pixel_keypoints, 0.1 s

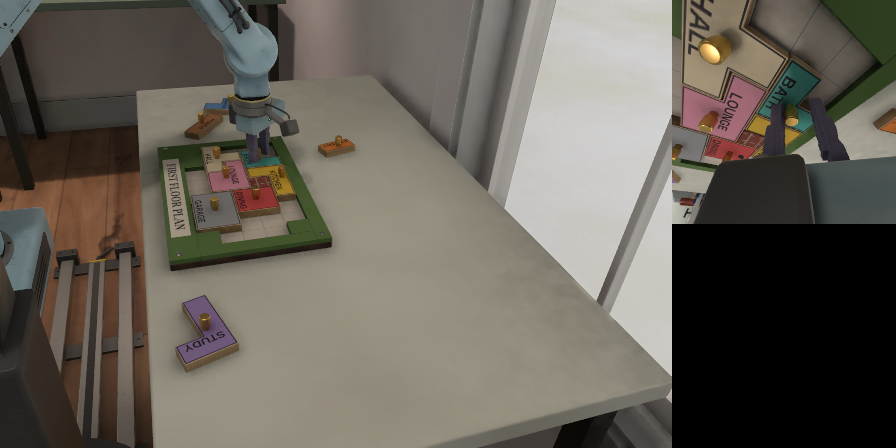R -152 -130 1058, -4 82 57, 47 -49 74, 26. Base. Camera 537, 4 -82 -57

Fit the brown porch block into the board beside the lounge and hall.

R416302498412401498426386498
